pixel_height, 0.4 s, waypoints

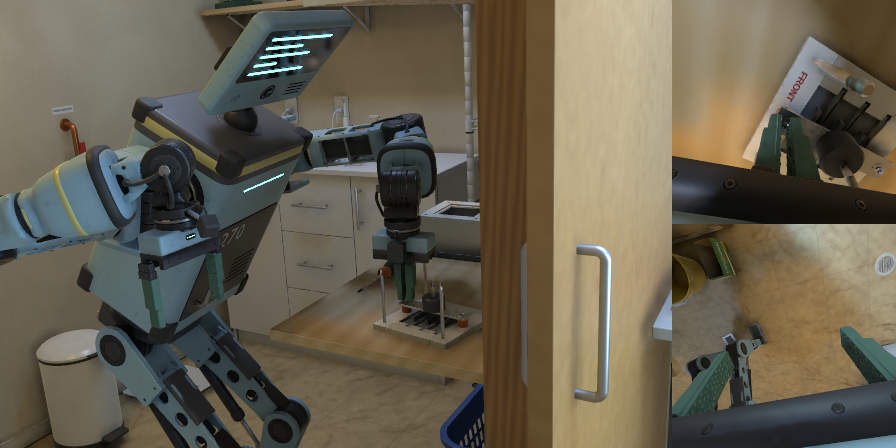R -245 369 991, 1 100 0, -56 0 -83, 110. L 100 493 1300, 0 100 1, 89 0 -45, 7. Base. Camera 542, -2 26 97, 100 7 0

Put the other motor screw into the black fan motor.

R187304172500500500500 L405293048499609501493 B500500500
